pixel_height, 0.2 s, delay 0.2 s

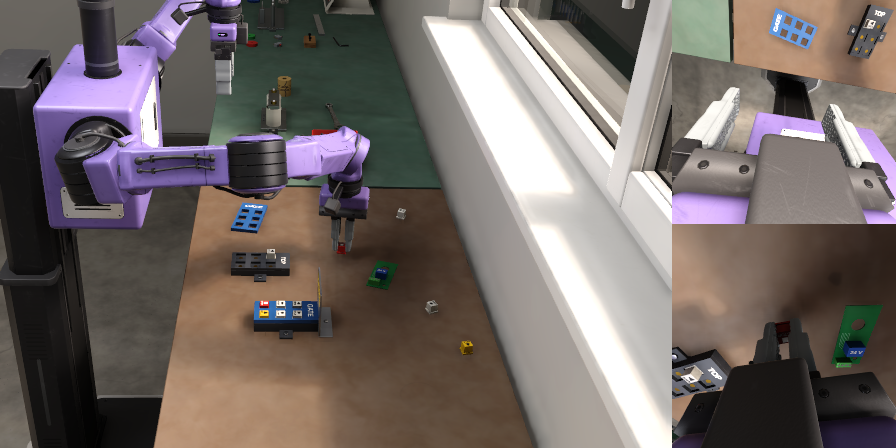R 54 893 1464, 1 100 0, 99 -1 -11, 15. L -197 610 1622, 0 100 0, 6 0 -100, 94. Base. Camera 931, 2 50 86, 100 -5 0

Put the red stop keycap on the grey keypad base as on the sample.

R303226081499418501485 L224078321 B500500500
